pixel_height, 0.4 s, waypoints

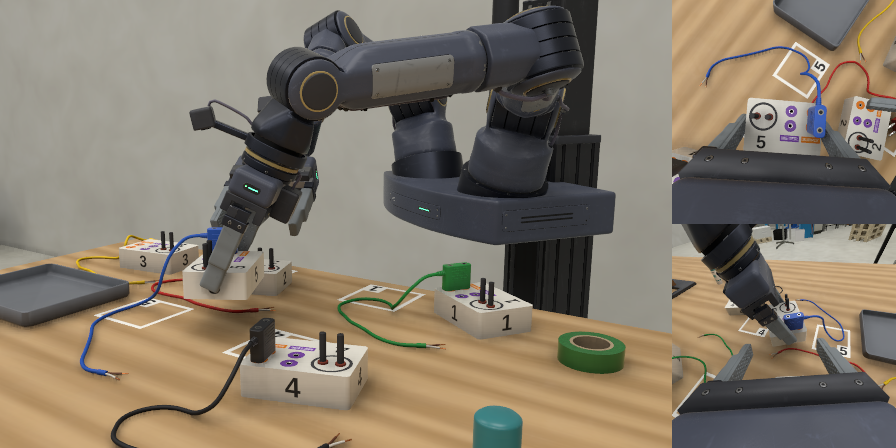R -102 164 831, -19 47 -86, -98 0 21, 92. L -126 195 735, -42 91 3, 9 0 100, 100. Camera 263, 0 20 98, 100 0 0

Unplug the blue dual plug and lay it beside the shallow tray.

R255221099 L231256076500514500488
